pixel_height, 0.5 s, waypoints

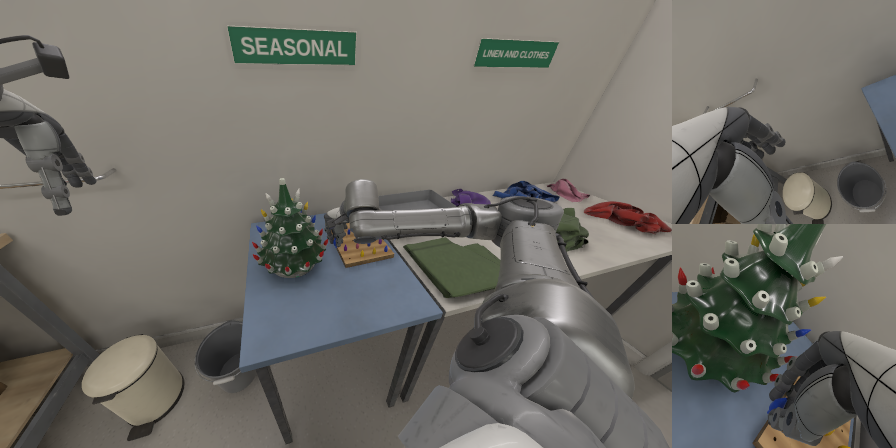R 2 440 574, 5 100 7, -51 -3 86, 3, tips 17 40 134, 26 63 136, 6 56 134, -12 46 61. L -406 147 322, 0 100 0, 61 0 -80, 104, tips 9 10 133, 25 -112 135, 6 -113 135, -11 -113 131. Base. Head -37 33. Camera 591, 0 55 84, 100 0 0

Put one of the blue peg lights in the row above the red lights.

R308253170506488490497t499506498i498494498m500501501r500500501 L075189444500500500500 B500500500
